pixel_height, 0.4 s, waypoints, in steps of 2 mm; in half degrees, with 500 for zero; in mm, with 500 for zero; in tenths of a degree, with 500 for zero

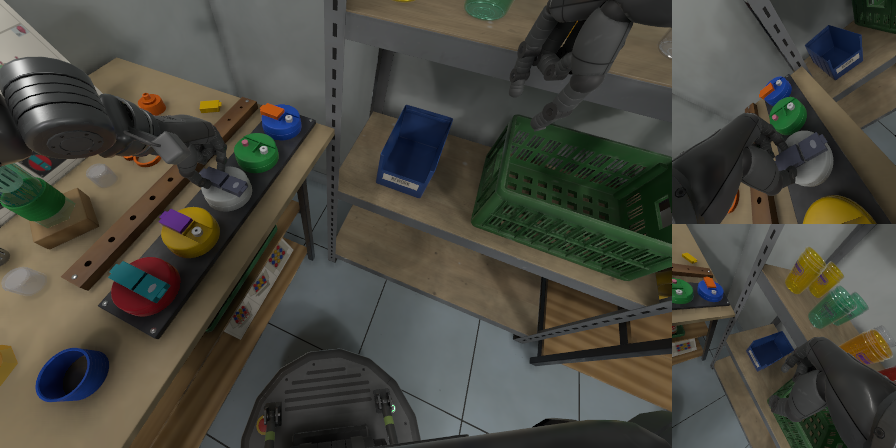R 213 184 264, 0 100 0, -11 0 99, 24, tips 15 20 124, 15 74 126, 6 43 74, -10 40 66, -21 39 59. L -209 377 320, 0 100 -1, -39 0 -92, 13, tips 15 -28 123, 16 -67 124, 6 -44 70, -10 -40 63, -21 -39 56. Base. Camera 1233, 2 86 50, 100 -2 0

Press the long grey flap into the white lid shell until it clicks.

R530099524500500500499t500500500i500500500m500500500r500500500l500500500 L214171428500500500513t500508501i499491501m500500504r500500503l500500504 B500500500
